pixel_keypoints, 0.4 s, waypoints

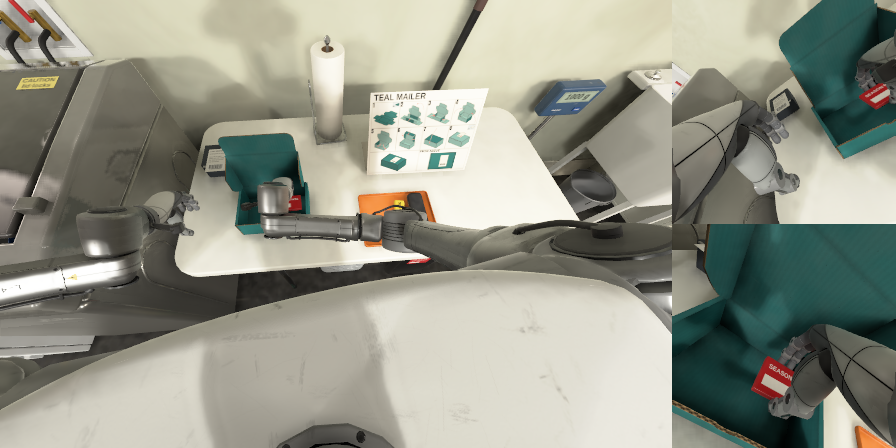R -185 -79 801, 0 42 91, -9 -91 42, 53, tips 12 13 134, 25 81 135, 7 82 135, -11 83 131. L -405 -13 628, -2 38 92, 18 91 -37, 59, tips 12 -13 134, 25 -88 135, 7 -89 135, -11 -89 131. Base. Head -13 64. Camera 1506, 0 -44 -90

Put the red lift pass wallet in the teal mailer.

R444451570451487566451467557t500523497i499489498m500494499r500496499 L326461500355509502357475497t500499500i500500500m500499500r500500500
